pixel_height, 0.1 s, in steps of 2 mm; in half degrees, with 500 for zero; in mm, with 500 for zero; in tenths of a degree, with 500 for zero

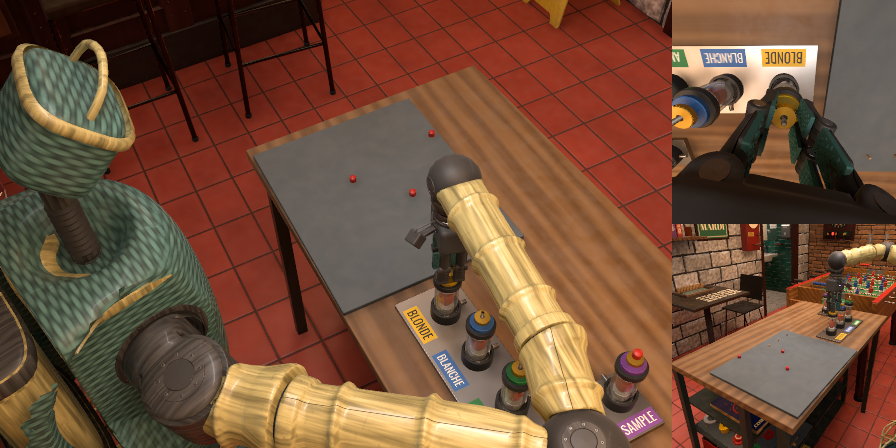R 126 1120 842, 0 100 0, -15 0 99, 25. Base. Camera 2124, -6 76 65, 100 7 0

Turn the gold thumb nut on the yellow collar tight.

R447267502500550500491 B500500500
